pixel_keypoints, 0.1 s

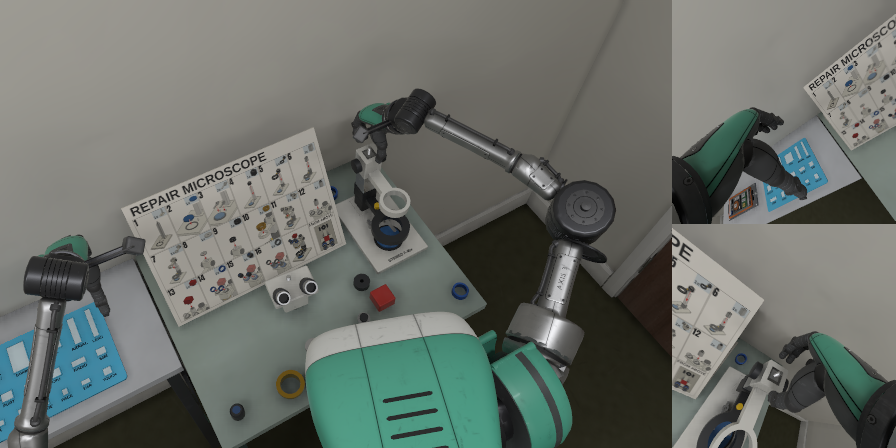R 73 -164 1290, -2 55 84, -49 -73 47, 54, tips 15 12 124, 23 82 125, 6 81 125, -10 40 66, -21 39 59. L -396 91 989, -2 54 84, 48 74 -47, 96, tips 15 12 123, 21 -106 124, 4 -106 125, -13 -107 122, -28 -104 102. Base. Camera 1229, 2 -54 -84

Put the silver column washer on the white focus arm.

R537320495541396496525364494t500500500i500500500m500501500r500500500l500500500 L232525500 B500500500
